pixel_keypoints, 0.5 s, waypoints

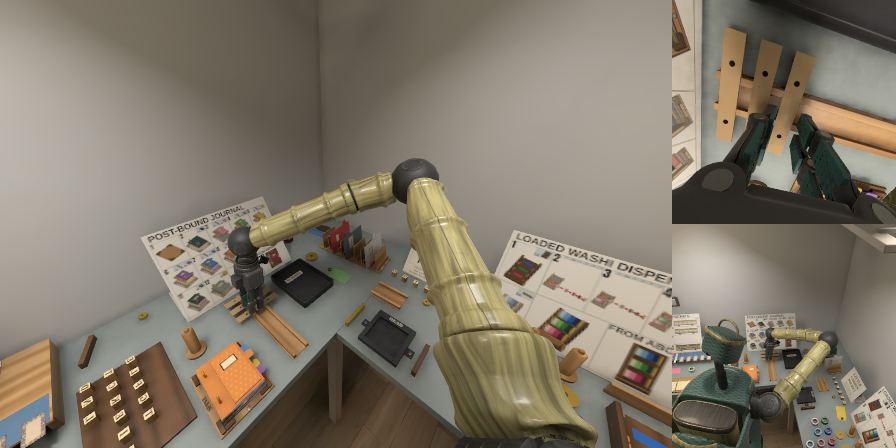R -272 255 731, -7 89 45, 75 34 -57, 29. Base. Head -29 30. Camera 635, 0 -87 -50

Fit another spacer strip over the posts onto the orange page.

R413579513413615512422627513 B500500500
